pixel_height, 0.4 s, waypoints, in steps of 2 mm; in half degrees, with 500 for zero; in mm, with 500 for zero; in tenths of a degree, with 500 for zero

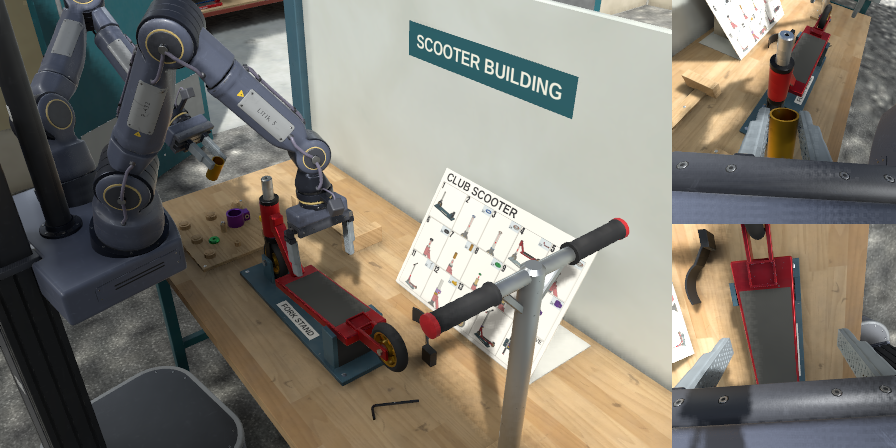R -62 762 1062, 6 99 -10, -84 0 -55, 110. L -320 712 1404, 67 53 -52, -58 -6 -81, 29. Base. Camera 1723, -3 54 84, 100 5 0

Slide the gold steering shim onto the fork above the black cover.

R323257481500500500501 L214138538480522468495 B500500500
